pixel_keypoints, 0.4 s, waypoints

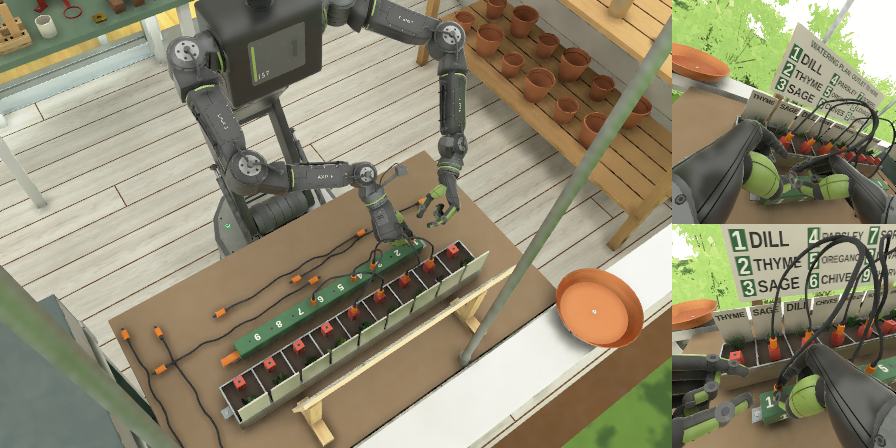R 197 39 1546, 60 41 69, 3 84 -54, 1, tips 16 36 124, 16 59 126, 7 45 63, -10 44 55, -22 42 50. L 238 -13 1526, -73 68 1, -63 -67 40, 12, tips 16 -28 124, 15 -65 125, 7 -44 74, -10 -40 66, -22 -39 60. Base. Camera 2206, 3 -53 -85

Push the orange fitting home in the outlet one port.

R548493499572517498573523501t502513496i502487495m500500500r500500500l500500500 L623447500586488501592497503t499497500i500503500m500500500r500500499l500500500 B500500500
